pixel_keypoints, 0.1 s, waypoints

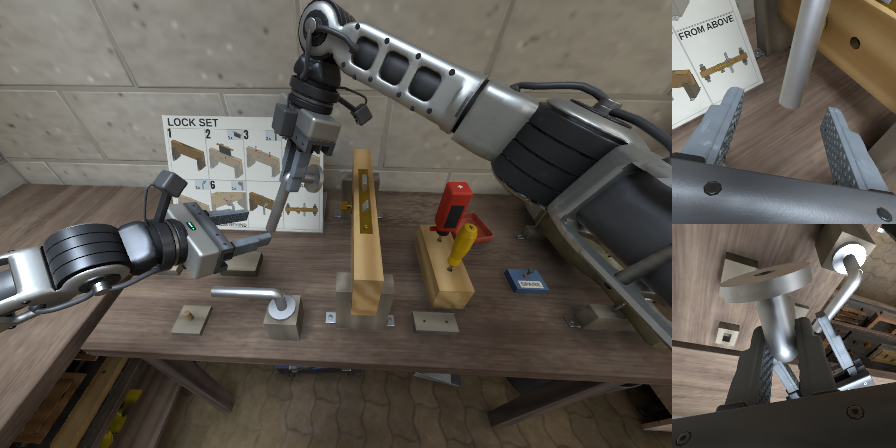R -77 -73 430, -33 79 52, 51 61 -60, 18. L -146 6 445, 58 -15 80, 69 61 -39, 59. Base. Head 2 44. Camera 1342, 0 -72 -69

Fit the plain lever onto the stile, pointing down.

R497289400472409410480417442 L340517465426538479406493481 B500500500 E498499
